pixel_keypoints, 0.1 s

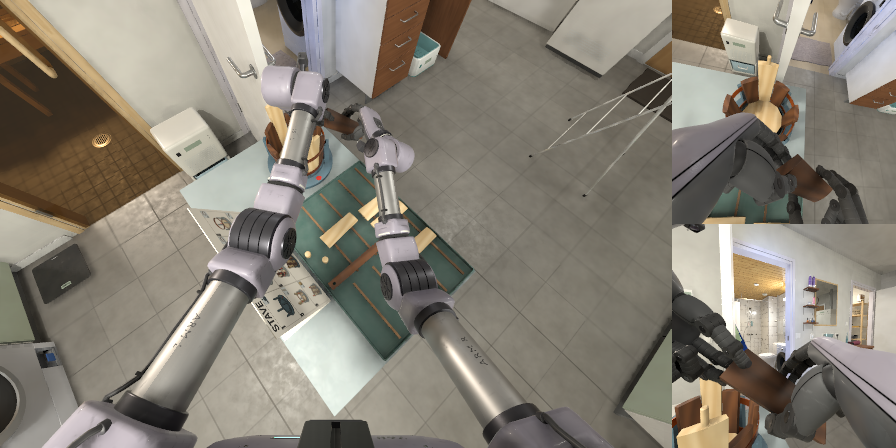R 31 -305 743, -63 -15 76, 12 -99 -9, 46, tips 15 15 124, 23 77 125, 5 76 126, -12 43 56, -28 40 51. L -26 -306 700, 76 3 64, 64 14 -76, 10, tips 15 -33 124, 21 -58 125, 5 -58 125, -12 -43 55, -28 -40 50. Base. Head 0 69. Camera 856, 0 -36 -93

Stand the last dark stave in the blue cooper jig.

R538341499508370499511332498t500497500i500502500m500503500r500500500l500500500 L454321500492341505488343495t502481494i499510496m500510496r500500500l500500500 B500500500
